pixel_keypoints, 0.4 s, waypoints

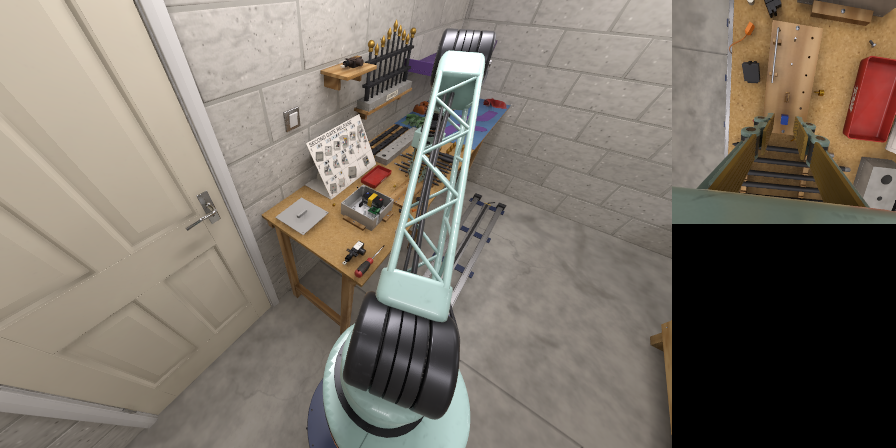R 424 -255 1274, -2 68 73, -77 -48 42, 40. Base. Head -51 47. Camera 1652, 0 -68 -73

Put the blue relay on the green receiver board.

R584397501584430501574424501 B500500500
